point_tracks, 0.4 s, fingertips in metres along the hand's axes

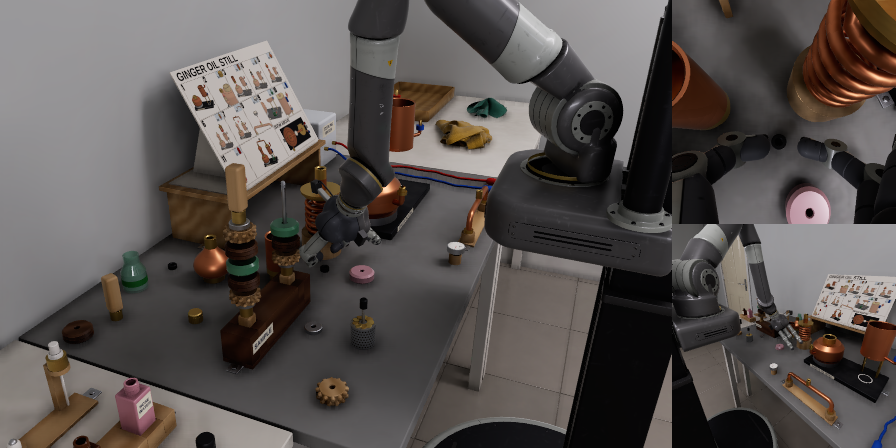R -23 66 1343, -29 58 76, 75 -36 55, 27, tips 0 -26 158, 30 124 158, 0 24 160, -30 125 157. Base. Camera 1477, 0 -90 -44
0: (340.8, 221.2, 1.251)
1: (316.4, 257.3, 1.330)
2: (332.8, 248.9, 1.356)
3 thumb: (0.000, -0.026, 0.158)
4 index: (0.030, 0.124, 0.158)
5 middle: (0.000, 0.024, 0.160)
6 ring: (-0.030, 0.125, 0.157)
base: (0.000, 0.000, 0.000)

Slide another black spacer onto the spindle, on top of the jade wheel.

0: (340.6, 232.9, 1.262)
1: (317.0, 267.6, 1.342)
2: (332.5, 259.3, 1.366)
3 thumb: (0.000, -0.025, 0.158)
4 index: (0.030, 0.125, 0.157)
5 middle: (0.000, 0.022, 0.160)
6 ring: (-0.030, 0.124, 0.158)
